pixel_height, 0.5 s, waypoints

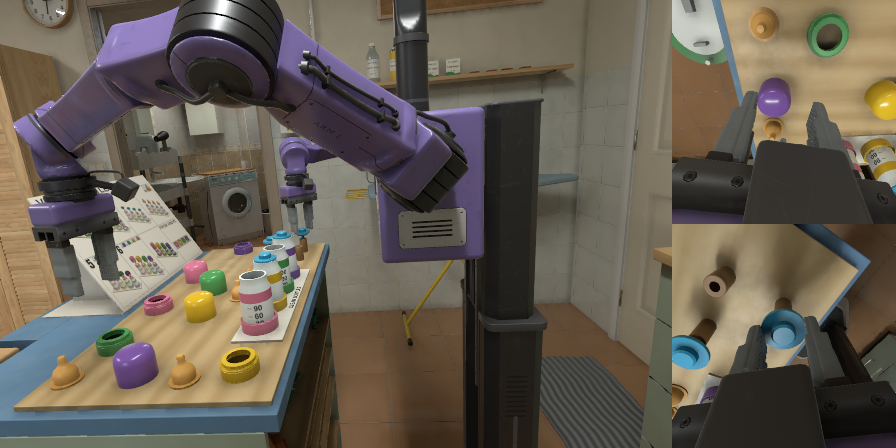R -121 258 1091, 0 100 0, 81 0 59, 39. L -380 183 539, 0 100 0, 32 0 95, 50. Base. Camera 344, -2 23 97, 100 8 0

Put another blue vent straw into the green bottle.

R301226085500500500461 L091279161 B500500500
